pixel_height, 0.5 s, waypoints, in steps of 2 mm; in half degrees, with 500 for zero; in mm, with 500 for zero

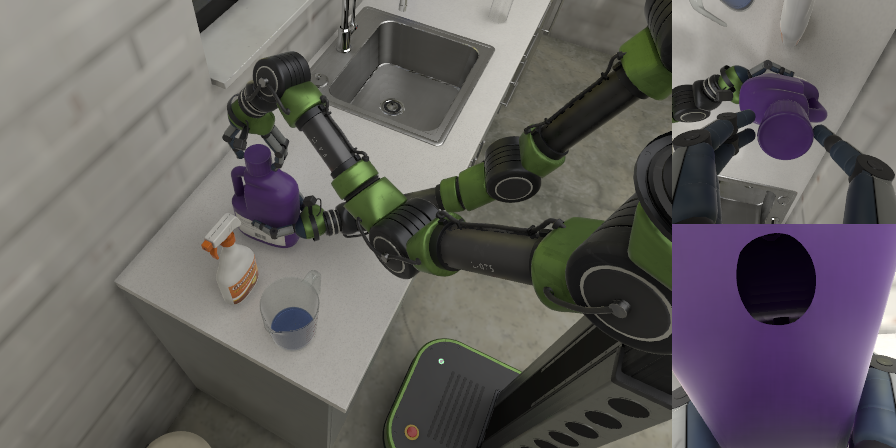R -143 945 682, -92 5 39, 39 0 92, 84, tips 0 -52 144, 12 50 146, -12 50 147. L -146 763 681, 1 100 0, -96 1 27, 63, tips 0 41 146, 12 -39 147, -12 -39 146. Camera 1952, 2 83 56, 100 -2 0

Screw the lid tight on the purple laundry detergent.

R267206505500500500485t500529497i500476498m500476498 L257155595499384501501t500500500i500500500m500499500
